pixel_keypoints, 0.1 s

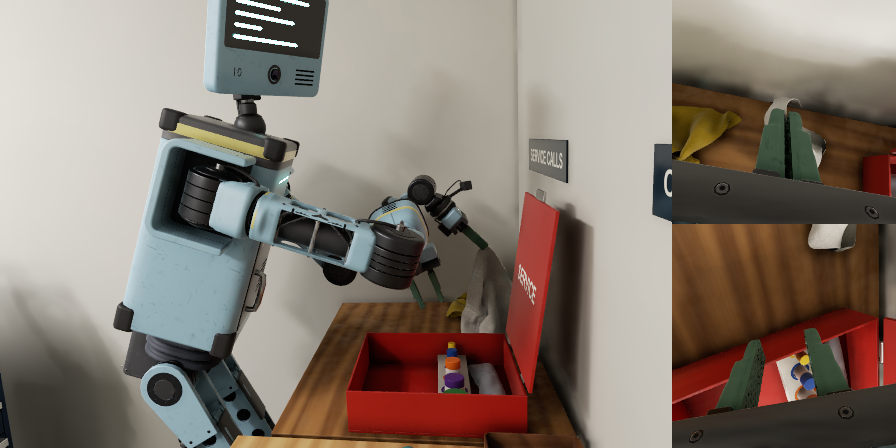R 221 176 1223, 41 91 10, 90 -37 -24, 36. L 376 52 1349, 74 67 -3, -19 17 -97, 2. Base. Camera 1285, -6 -99 -16

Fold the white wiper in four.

R573542500 L598461500635505495635502501 B500500500
